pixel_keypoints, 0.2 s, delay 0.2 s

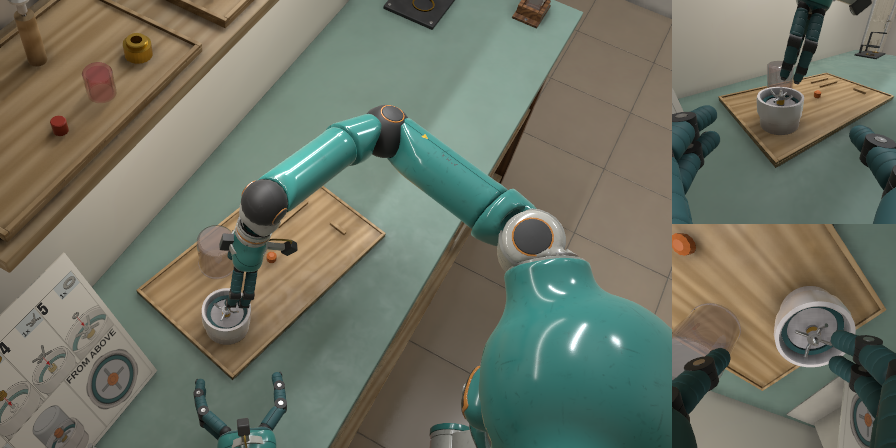R -181 98 1380, -30 56 77, 13 83 -55, 82, tips 0 -54 146, 12 46 147, -12 45 147. L -159 266 1271, -19 -71 68, 98 -10 17, 108, tips 0 63 145, 12 -62 147, -12 -62 147. Base. Camera 1321, 9 -57 -82

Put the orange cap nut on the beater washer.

R436509521408533509411584524t500514499i500481500m500481500 L411838500t500499500i500499500m500499500 B500500500
